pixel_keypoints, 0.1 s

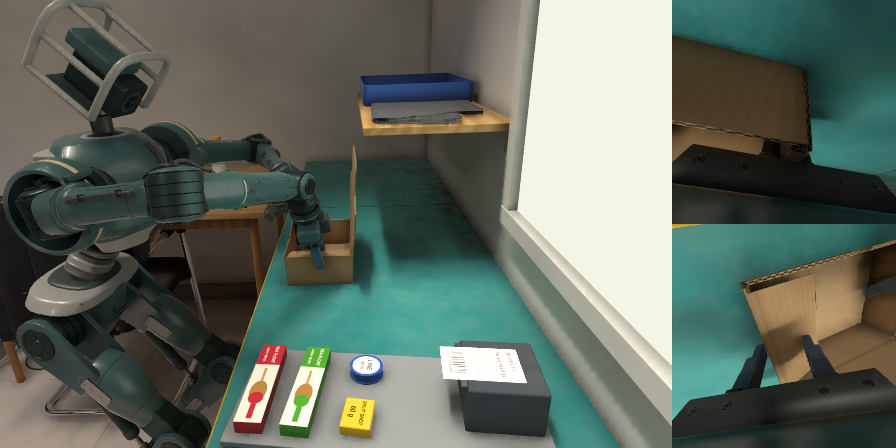R -37 74 1109, 21 75 63, -2 -64 77, 50. L -43 41 1332, 48 82 32, 1 -37 93, 9. Base. Camera 539, -4 -93 -36

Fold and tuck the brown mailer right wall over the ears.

R467492521482564510482539509 L462472501484522498484526504 B500500500
